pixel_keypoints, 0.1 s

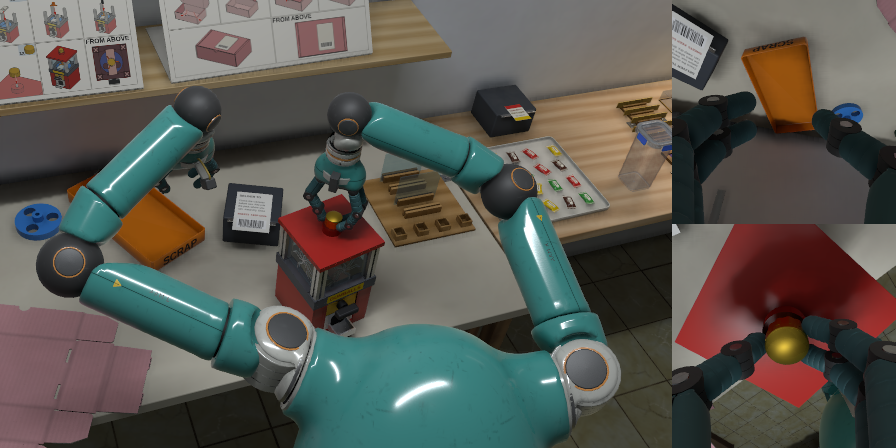R -6 -12 1513, -12 70 70, 95 29 -13, 22, tips 0 -20 146, 12 21 147, -12 19 147. L -274 -74 1480, -27 43 86, -84 33 -42, 40, tips 0 29 145, 12 -28 146, -12 -28 146. Base. Camera 1318, 12 -70 -70

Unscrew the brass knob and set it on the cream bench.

R504414500485478503507496497t500497500i500503500m500503500 L353385500329445499362427501t500500500i500499500m500499500
